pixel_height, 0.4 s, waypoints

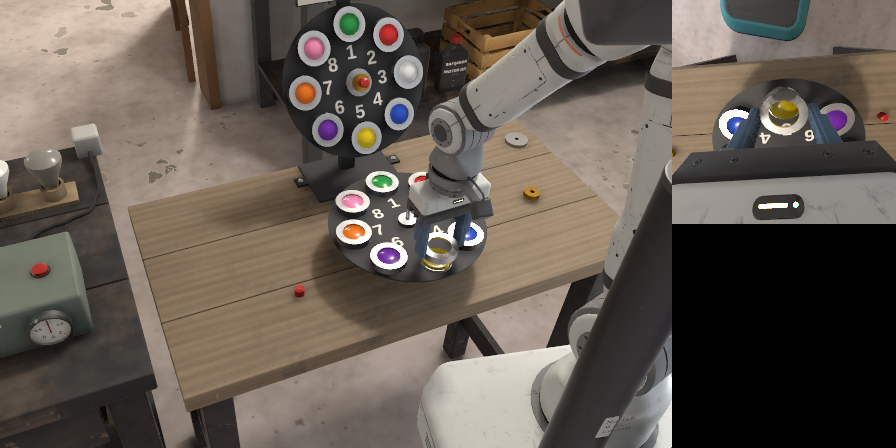R 180 732 745, 0 100 0, -91 0 -40, 58. Camera 847, 2 68 73, 100 -2 0

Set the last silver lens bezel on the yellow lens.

R437245109500500500494
